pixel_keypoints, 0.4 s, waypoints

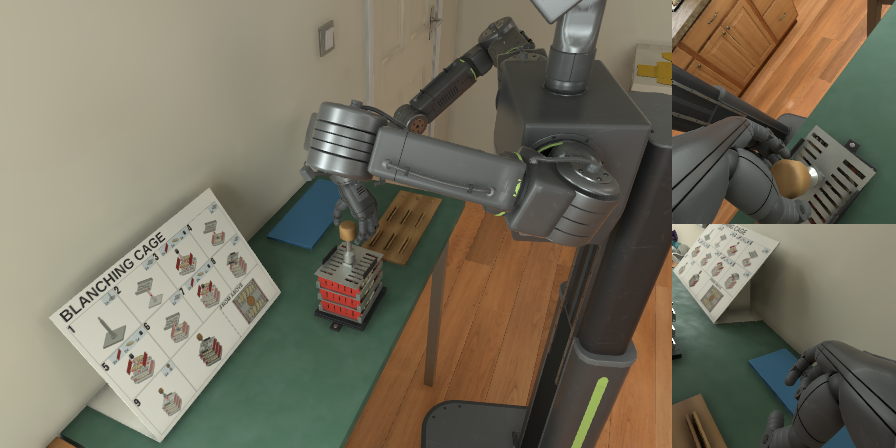R 82 -98 1347, -7 96 28, -100 -5 -7, 18, tips 14 18 90, 14 61 92, 5 37 62, -9 34 55, -18 33 50. L 26 12 1062, -21 65 73, -75 -59 31, 46, tips 12 -10 105, 18 -69 106, 3 -69 106, -10 -68 102, -23 -70 92. Base. Camera 855, -5 -80 -59

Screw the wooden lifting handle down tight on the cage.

R534375500536444500524442500t501500500m500500500r500500499l500500500 L530437521497501487525513515t500501500i500501500m500500500r500500500l500500500 B500500500
